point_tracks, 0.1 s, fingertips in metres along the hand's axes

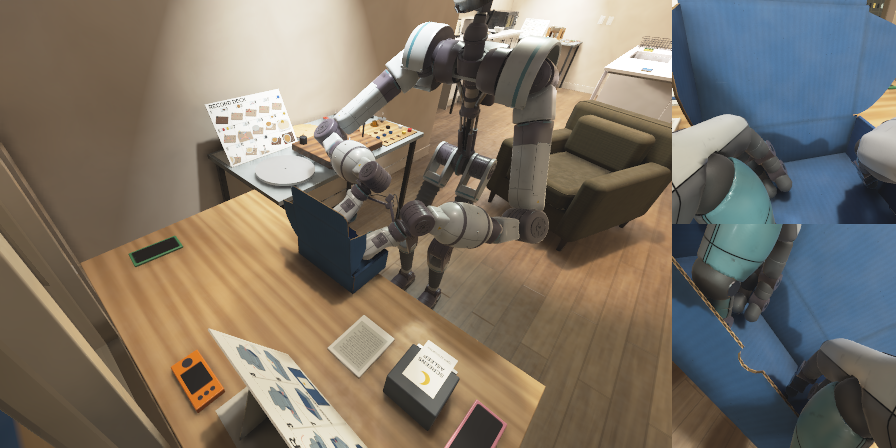R -12 31 1136, -34 54 77, -68 42 -60, 81, tips 22 -14 152, 25 121 155, 9 54 93. L 47 107 1037, -45 43 78, 68 -39 62, 42, tips 21 -28 153, 29 -88 155, 6 -92 155. Base. Camera 751, 4 -79 -62
0: (343.6, 212.8, 1.043)
1: (341.0, 225.7, 1.166)
2: (321.6, 238.0, 1.105)
3 thumb: (0.022, -0.014, 0.152)
4 index: (0.025, 0.121, 0.155)
5 middle: (0.009, 0.054, 0.093)
10: (369.1, 241.4, 0.944)
11: (355.5, 251.4, 1.057)
12: (343.1, 260.0, 1.018)
13 thumb: (0.021, -0.028, 0.153)
14 index: (0.029, -0.088, 0.155)
15 middle: (0.006, -0.092, 0.155)
base: (0.000, 0.000, 0.000)

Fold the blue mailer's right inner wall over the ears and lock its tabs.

0: (341.2, 213.8, 1.045)
1: (339.5, 226.4, 1.168)
2: (319.7, 238.4, 1.111)
4 index: (0.017, 0.117, 0.155)
5 middle: (0.008, 0.055, 0.093)
10: (367.6, 247.2, 0.952)
11: (356.0, 255.2, 1.069)
12: (342.1, 265.7, 1.028)
13 thumb: (0.021, -0.027, 0.153)
15 middle: (0.000, -0.106, 0.159)
